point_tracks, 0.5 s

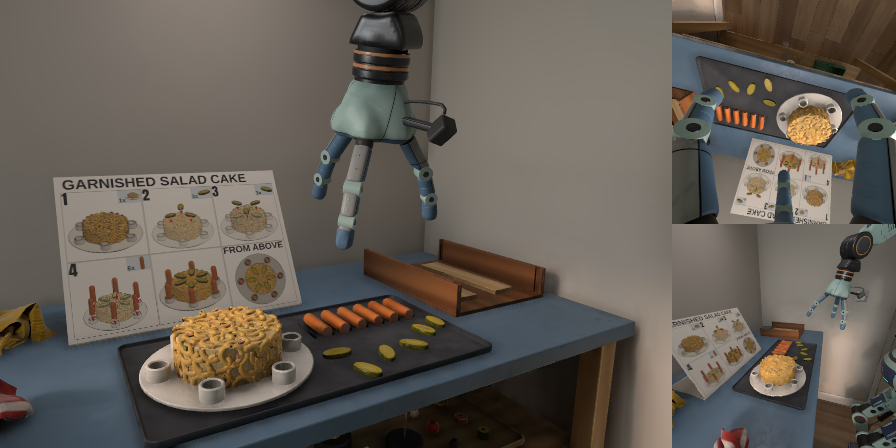R 34 -16 580, -8 91 40, -97 1 -23, 142, tips 0 -82 147, 71 41 147, -71 41 147. Base. Camera 352, 1 -98 -19
0: (375.3, 106.7, 0.532)
1: (427.6, 208.7, 0.598)
2: (295.8, 209.6, 0.561)
3: (0.000, -0.082, 0.147)
4: (0.071, 0.041, 0.147)
5: (-0.071, 0.041, 0.147)
base: (0.000, 0.000, 0.000)

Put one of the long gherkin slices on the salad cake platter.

0: (379.3, 101.2, 0.550)
1: (425.6, 209.0, 0.603)
2: (295.0, 189.1, 0.597)
